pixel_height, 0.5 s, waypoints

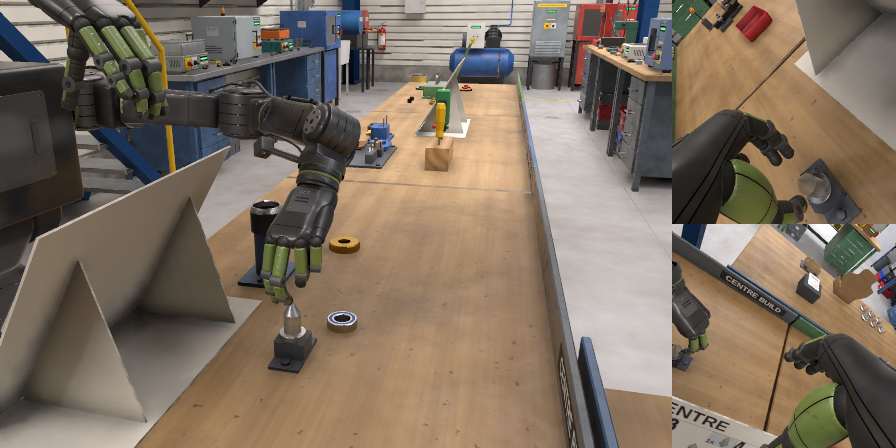R -237 92 656, 0 100 0, 92 0 -39, 96, tips 15 -12 123, 21 106 124, 4 106 125, -13 107 122, -28 104 102. L -63 358 763, 0 100 0, 41 0 91, 39, tips 15 -21 124, 24 -74 125, 6 -75 125, -10 -40 66, -22 -39 59. Base. Camera 466, 0 33 94, 100 1 0

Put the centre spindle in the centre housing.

R112101373 L291310068500500499497t500500501i500501501m500502500r500500501l500500500 B500500500
